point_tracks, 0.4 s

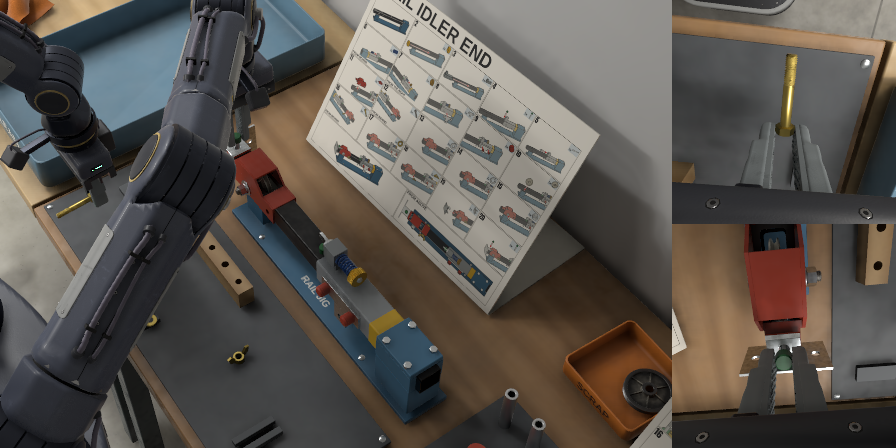R -143 -129 1499, -1 62 79, -82 44 -36, 13. L -344 -45 1503, 5 61 79, -58 -63 51, 14. Base. Camera 1206, 0 -63 -78
0: (228.6, 71.1, 1.404)
1: (244.4, 128.1, 1.504)
2: (224.8, 137.5, 1.493)
10: (74.1, 135.1, 1.408)
11: (89.2, 184.4, 1.512)
12: (100.1, 198.8, 1.495)
base: (0.000, 0.000, 0.000)

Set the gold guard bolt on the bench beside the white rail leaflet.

0: (229.5, 79.1, 1.416)
1: (249.6, 132.9, 1.519)
2: (221.2, 146.6, 1.502)
10: (69.4, 111.8, 1.390)
11: (86.9, 166.2, 1.490)
12: (93.5, 174.8, 1.480)
